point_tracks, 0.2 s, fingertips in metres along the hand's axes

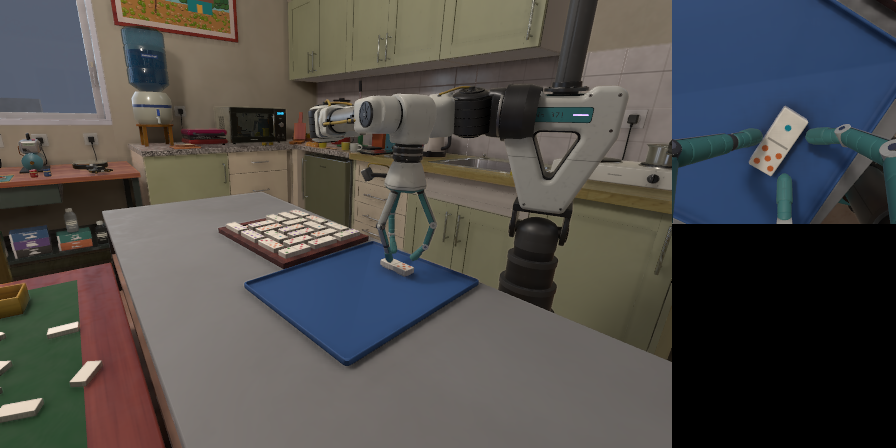R 139 66 752, -2 95 30, 75 -18 63, 48, tips 0 -30 199, 26 16 200, -25 15 199. Base. Camera 330, 2 -95 -30
0: (402.7, 199.8, 0.715)
1: (388.1, 256.5, 0.730)
2: (407.7, 249.2, 0.773)
3 thumb: (0.000, -0.030, 0.199)
4 index: (0.026, 0.016, 0.200)
5 middle: (-0.025, 0.015, 0.199)
base: (0.000, 0.000, 0.000)

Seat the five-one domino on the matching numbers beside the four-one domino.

0: (402.9, 200.7, 0.715)
1: (388.4, 257.4, 0.730)
2: (408.0, 250.0, 0.773)
3 thumb: (0.000, -0.031, 0.200)
4 index: (0.026, 0.015, 0.199)
5 middle: (-0.025, 0.016, 0.199)
